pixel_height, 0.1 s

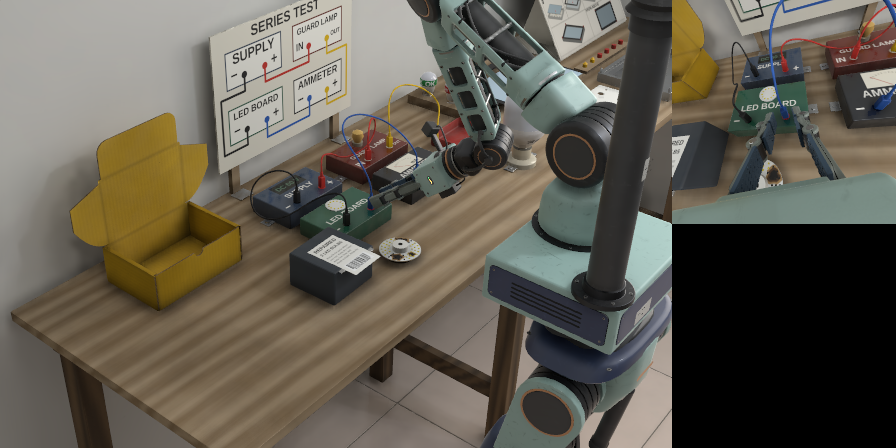R 102 1010 1676, -68 62 39, 50 1 86, 30. Base. Camera 1090, 0 54 84, 100 0 0

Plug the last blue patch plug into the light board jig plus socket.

R399186111500500500500 B500500500
